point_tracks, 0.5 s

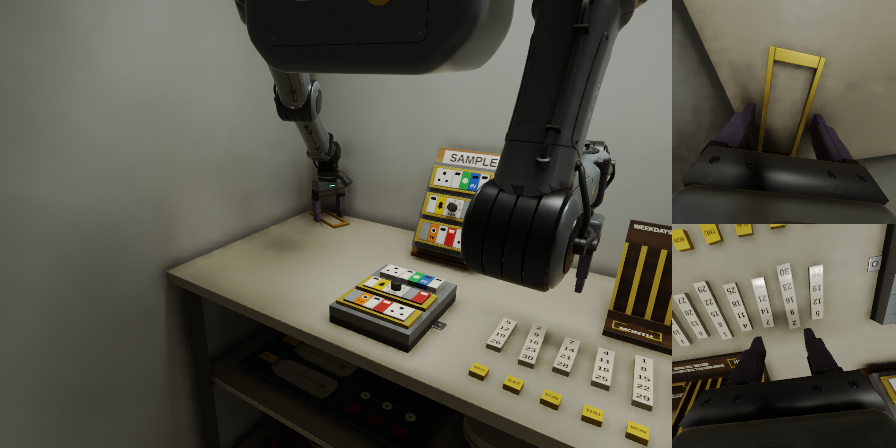R 393 96 781, 1 94 35, -82 -19 55, 55. L -24 -28 1453, 1 94 35, -85 19 -49, 77. Base. Camera 500, -1 -94 -35
0: (569.8, 213.4, 0.739)
1: (581.8, 283.3, 0.761)
2: (535.6, 272.3, 0.802)
10: (327.1, 178.9, 1.411)
11: (314.7, 217.2, 1.429)
12: (340.0, 211.9, 1.477)
base: (0.000, 0.000, 0.000)

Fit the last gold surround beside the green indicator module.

0: (569.9, 213.4, 0.739)
1: (581.9, 283.4, 0.761)
2: (535.6, 272.4, 0.801)
10: (327.2, 179.0, 1.411)
11: (322.4, 215.8, 1.443)
12: (332.8, 213.6, 1.462)
